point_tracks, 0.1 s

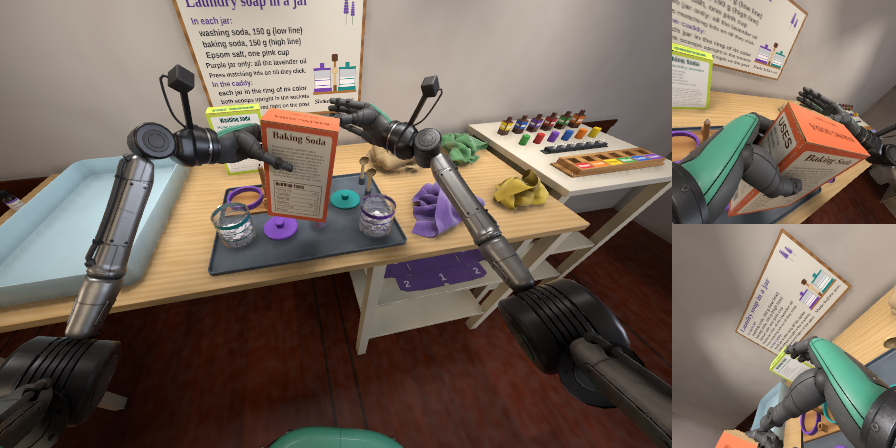R -9 -247 519, -99 -12 -1, 7 -67 74, 96, tips 15 -12 123, 21 106 124, 4 106 125, -13 107 122, -28 104 102. L -96 -141 480, 89 31 34, 3 69 -72, 54, tips 14 -5 124, 21 -74 126, 4 -75 125, -14 -76 122, -28 -88 110. Base. Head 3 37. Camera 497, -1 -72 -70
0: (385.1, 117.2, 0.520)
1: (328.7, 119.8, 0.476)
2: (333.1, 102.9, 0.562)
3: (0.015, -0.012, 0.123)
4: (0.021, 0.106, 0.124)
5: (0.004, 0.106, 0.125)
6: (-0.013, 0.107, 0.122)
7: (-0.028, 0.104, 0.102)
10: (226.4, 127.5, 0.439)
11: (285.6, 163.3, 0.453)
12: (289.8, 145.8, 0.507)
13: (0.014, -0.005, 0.124)
14: (0.021, -0.074, 0.126)
15: (0.004, -0.075, 0.125)
16: (-0.014, -0.076, 0.122)
17: (-0.028, -0.088, 0.110)
base: (0.000, 0.000, 0.000)
head: (0.050, 0.645)

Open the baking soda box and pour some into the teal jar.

0: (383.9, 124.0, 0.523)
1: (327.8, 127.1, 0.479)
2: (332.3, 109.1, 0.564)
10: (225.7, 126.7, 0.438)
11: (285.6, 160.7, 0.457)
12: (289.0, 146.7, 0.500)
13: (0.017, -0.037, 0.120)
14: (0.021, -0.057, 0.122)
15: (0.004, -0.065, 0.122)
16: (-0.014, -0.073, 0.121)
17: (-0.028, -0.089, 0.109)
